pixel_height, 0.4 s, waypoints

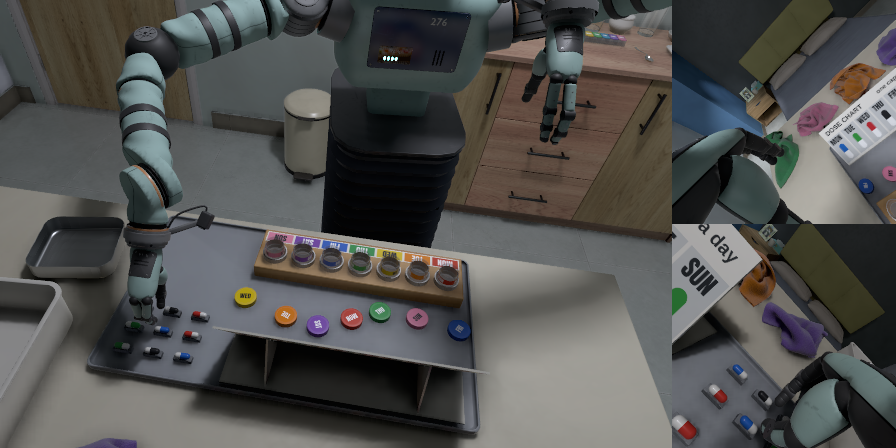R -238 648 440, 0 100 1, -14 1 -99, 7, tips 13 25 104, 13 53 104, 5 36 62. L 300 330 569, 0 100 0, 0 0 100, 81, tips 13 10 103, 18 -89 104, 3 -90 105. Base. Camera 721, 5 70 71, 100 -7 0

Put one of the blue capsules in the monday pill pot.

R155311071500500500504t499498501i499503501m500500500 L537113391 B500500500
